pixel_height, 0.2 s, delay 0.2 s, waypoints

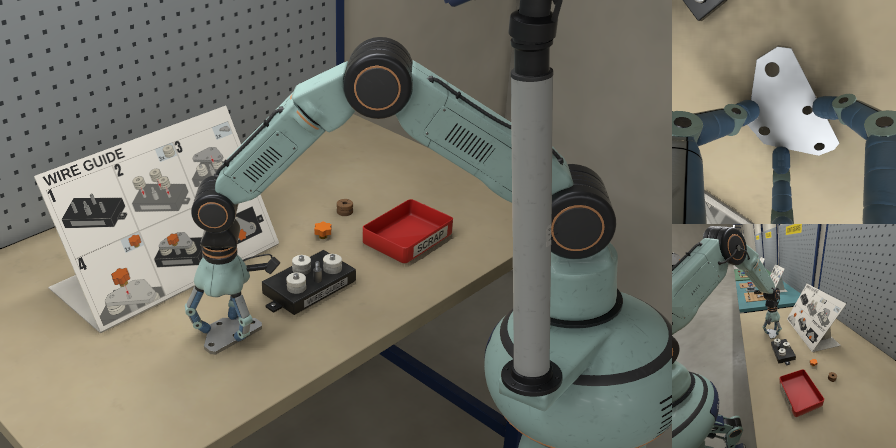R -204 1028 1299, -1 100 -1, -29 -1 -96, 53, tips 0 -33 145, 32 18 145, -31 15 145. Base. Camera 1046, 0 53 85, 100 1 0

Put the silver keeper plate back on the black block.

R227314037501500500485t500516494i474486489m526488489
